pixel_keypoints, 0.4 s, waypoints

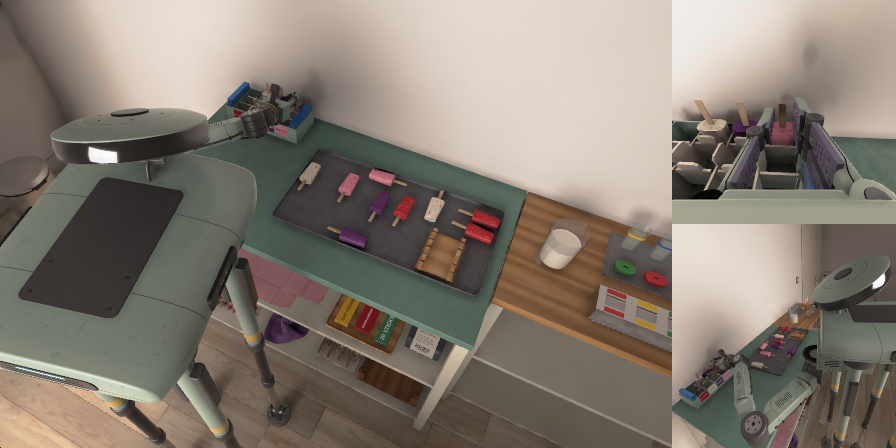R -147 -425 1590, 39 -51 77, 91 33 -25, 23. Base. Camera 1124, 2 -61 -79

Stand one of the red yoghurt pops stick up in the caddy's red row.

R457331449457328465473331468 B500500500
